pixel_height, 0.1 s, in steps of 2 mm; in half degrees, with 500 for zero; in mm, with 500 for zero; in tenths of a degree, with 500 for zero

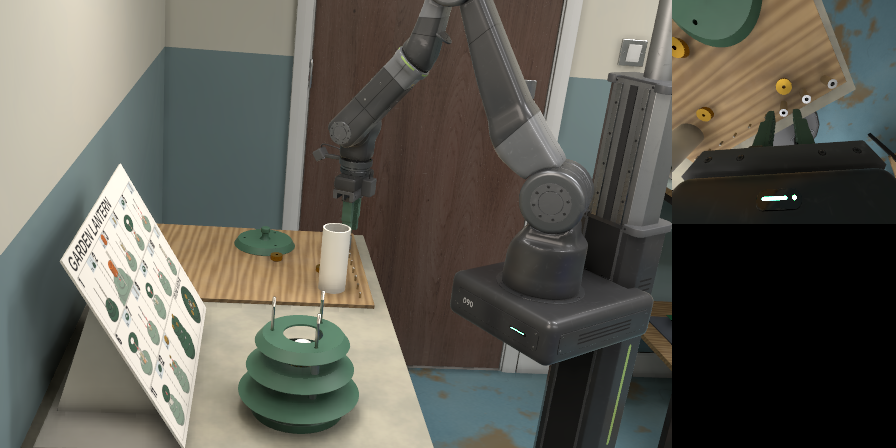R 82 592 1651, 0 100 0, 40 0 92, 25. Base. Camera 1478, 3 34 94, 100 -9 0

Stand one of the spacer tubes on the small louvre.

R348233434 B500500500
